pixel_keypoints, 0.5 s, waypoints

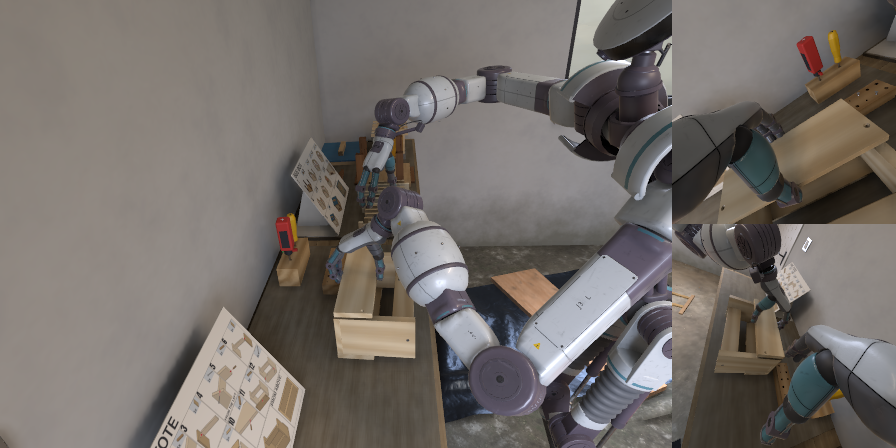R 138 -96 1350, 10 87 49, -63 44 -65, 119, tips 22 -13 152, 30 128 154, 6 131 155. L 64 136 1183, 10 86 49, 98 -1 -18, 89, tips 22 -4 154, 30 -113 155, 6 -114 154. Base. Camera 1704, -9 -87 -49

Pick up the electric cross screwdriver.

R541399500t500500500i500501500m500500500 L518516500539572500505571498t502469498i500520500m501511500 B500500500
